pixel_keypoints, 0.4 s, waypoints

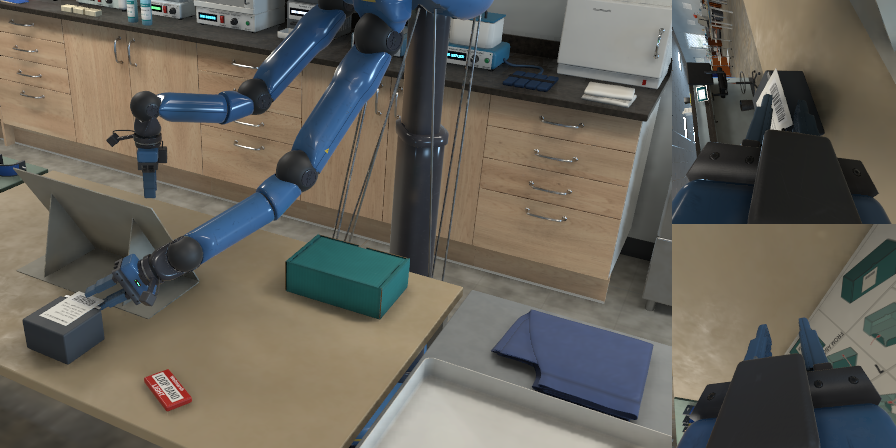R -479 -88 2015, -5 90 44, 15 44 -89, 38. L -523 162 1706, -89 43 12, 44 78 45, 30. Base. Camera 1007, 3 -89 -45

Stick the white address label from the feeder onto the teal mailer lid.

L309574500264614496259604504 B500500500
